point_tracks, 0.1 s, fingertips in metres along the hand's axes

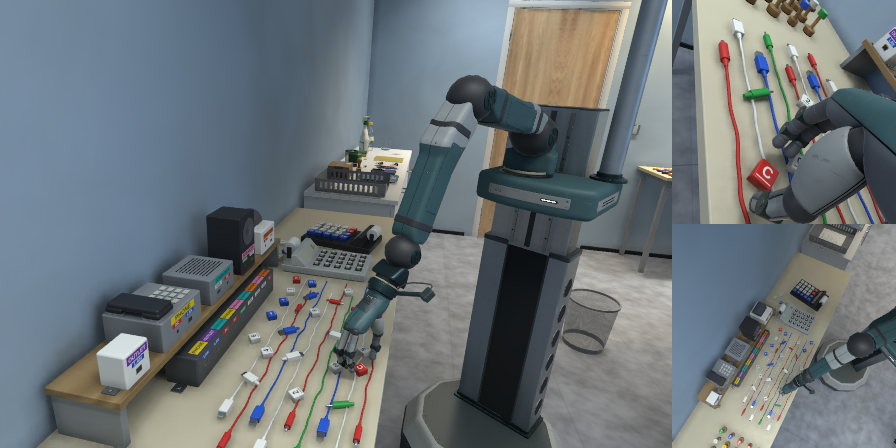R 52 277 871, -4 96 27, -79 13 -59, 47, tips 15 16 125, 24 78 126, 7 78 125. Base. Camera 1373, 5 -95 -32
0: (363.6, 304.7, 0.839)
1: (372.3, 352.8, 0.891)
2: (347.5, 363.3, 0.851)
3 thumb: (0.015, 0.016, 0.125)
4 index: (0.024, 0.078, 0.126)
5 middle: (0.007, 0.078, 0.125)
base: (0.000, 0.000, 0.000)

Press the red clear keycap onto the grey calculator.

0: (363.7, 307.3, 0.841)
1: (370.6, 355.9, 0.890)
2: (349.7, 364.9, 0.856)
3 thumb: (0.015, 0.022, 0.125)
4 index: (0.024, 0.072, 0.126)
5 middle: (0.007, 0.073, 0.125)
